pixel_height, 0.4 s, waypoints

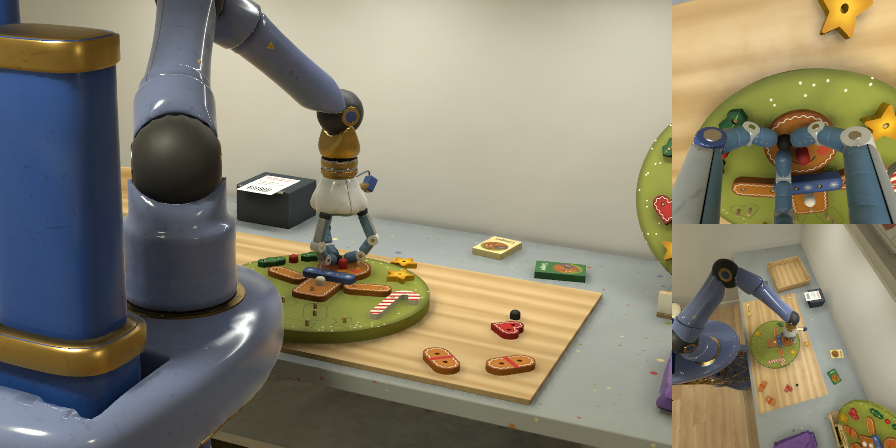R 13 611 1718, 0 100 0, 42 0 -91, 17, tips 0 -17 132, 15 8 132, -14 8 132. Base. Camera 650, 0 30 95, 100 -2 0

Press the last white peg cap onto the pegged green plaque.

R337254051500500500503t500499501i501501501m499501501 B500500500
